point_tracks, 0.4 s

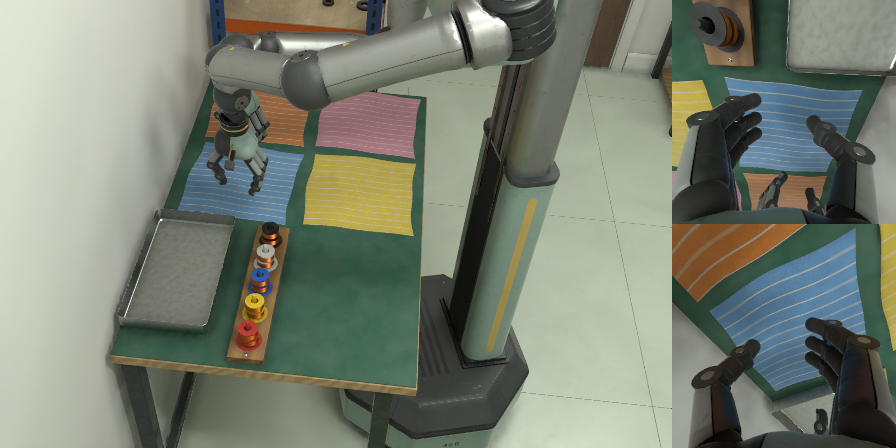R -224 -206 1875, -3 70 71, 86 38 -33, 52, tips 0 -37 145, 23 33 146, 0 33 146, -23 33 146. L -215 -97 1759, -3 70 71, -99 -12 7, 52, tips 0 36 145, 23 -34 147, 0 -34 147, -23 -34 147. Base. Camera 1294, 4 -70 -71
0: (237.4, 94.1, 1.790)
1: (227.5, 130.4, 1.887)
2: (252.8, 140.9, 1.863)
3: (0.000, -0.037, 0.145)
4: (0.023, 0.033, 0.146)
5: (0.000, 0.033, 0.146)
6: (-0.023, 0.033, 0.146)
10: (234.5, 137.2, 1.674)
11: (221.8, 177.4, 1.762)
12: (253.6, 181.2, 1.757)
13: (0.000, 0.036, 0.145)
14: (0.023, -0.034, 0.147)
15: (0.000, -0.034, 0.147)
16: (-0.023, -0.034, 0.147)
base: (0.000, 0.000, 0.000)

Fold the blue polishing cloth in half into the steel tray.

0: (241.9, 99.7, 1.820)
1: (230.5, 137.1, 1.912)
2: (258.5, 143.6, 1.899)
3: (0.000, -0.036, 0.145)
4: (0.023, 0.034, 0.147)
5: (0.000, 0.034, 0.147)
6: (-0.023, 0.034, 0.147)
10: (228.7, 140.8, 1.708)
11: (216.5, 180.1, 1.796)
12: (247.8, 184.0, 1.790)
13: (0.000, 0.035, 0.145)
